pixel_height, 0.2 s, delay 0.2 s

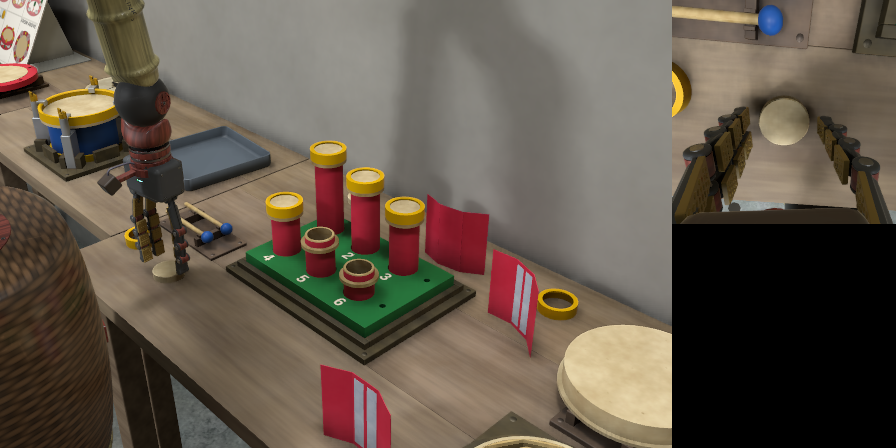R -304 692 1119, 0 100 0, 76 0 -65, 67. Base. Camera 732, -1 50 87, 100 2 0

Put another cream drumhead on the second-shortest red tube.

R167262024501500500485 B500500500
